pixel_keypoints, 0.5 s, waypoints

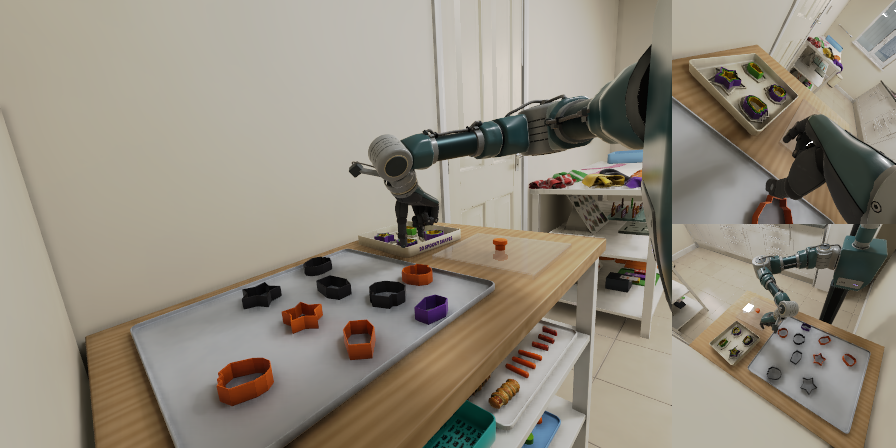R 180 29 752, 9 96 28, 67 -27 69, 41, tips 15 8 125, 15 85 126, 6 44 74, -10 40 66, -21 39 60. Base. Camera 1147, -12 -97 -21

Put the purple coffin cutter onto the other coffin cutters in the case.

R573478241583586200594563240t500500500m500500500r500500500l500500499 B500500500
